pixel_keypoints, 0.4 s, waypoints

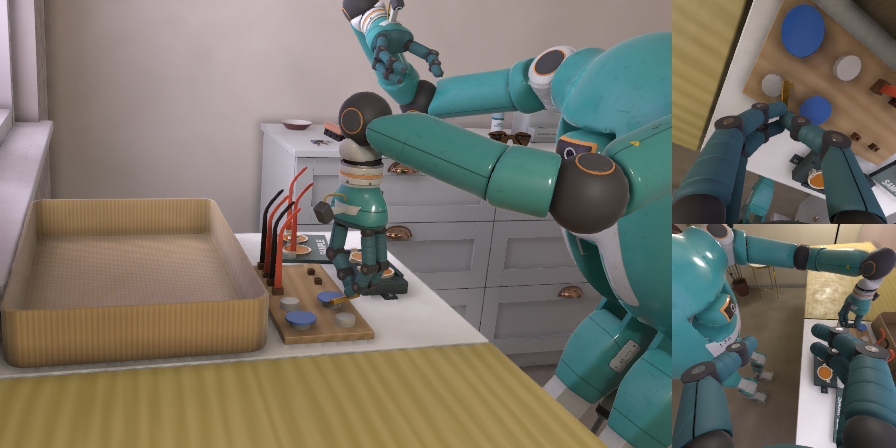R 143 -267 1314, 40 67 -62, -89 11 -45, 59, tips 0 -39 145, 12 38 146, -12 38 146. L 24 86 1061, -7 96 27, -71 -23 67, 0, tips 0 4 144, 12 -5 145, -12 -5 145. Base. Camera 432, 7 -96 -28

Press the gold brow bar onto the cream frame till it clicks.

R550219500600270501560272499t500500500i500500500m500500500 L520473483508595483520600486t500494497i500504498m500505498 B500500500
